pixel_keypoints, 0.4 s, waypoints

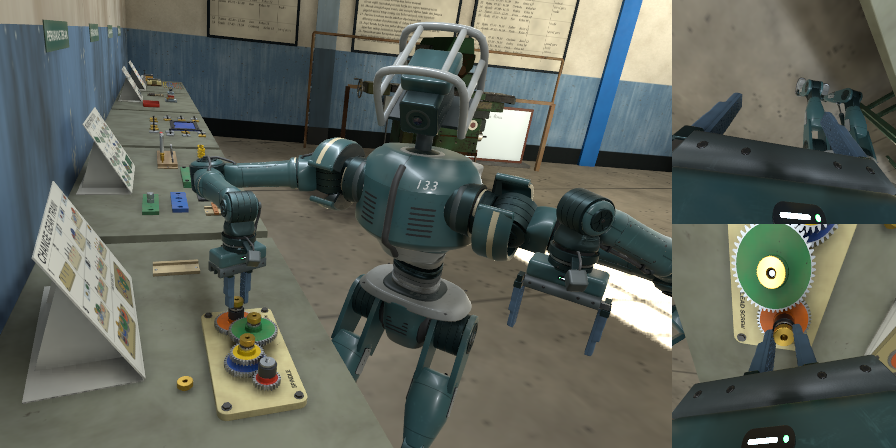R -212 160 1024, -10 93 34, -73 17 -67, 25. L 350 177 784, -9 93 35, -83 -27 50, 110. Base. Camera 607, 10 -93 -34

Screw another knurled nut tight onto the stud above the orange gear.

R402534500409612483392609517 L731561500 B500500500
